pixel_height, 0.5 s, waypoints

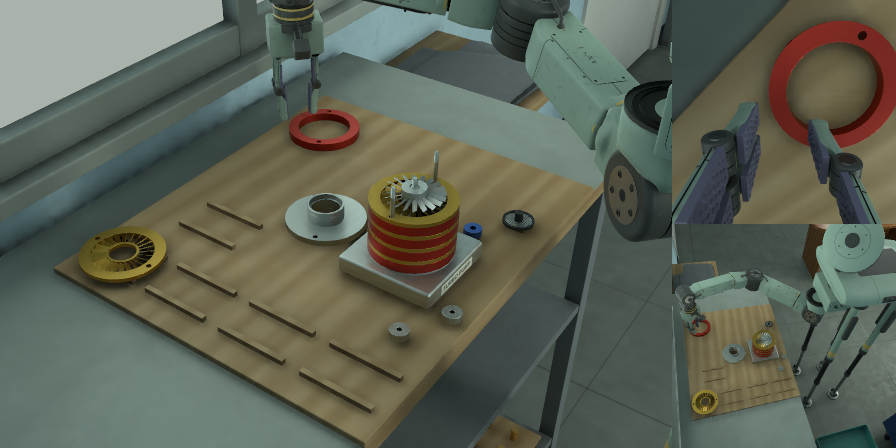R -66 699 1301, 1 100 -1, 98 -1 18, 36. Base. Camera 780, 0 59 81, 100 1 0

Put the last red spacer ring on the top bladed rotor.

R292101076502500501500 B500500500
